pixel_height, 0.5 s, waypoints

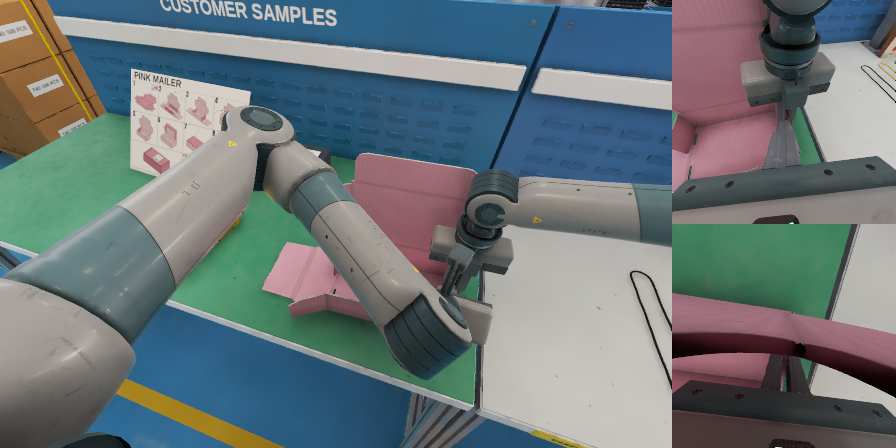R 235 571 363, 0 100 0, 96 0 -28, 8. L 201 493 318, 41 66 63, 89 -13 -44, 0. Base. Head 14 45. Camera 610, 0 71 70, 100 0 0

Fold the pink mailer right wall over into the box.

R449293037500500500500 L450302087500501499500 B500500500
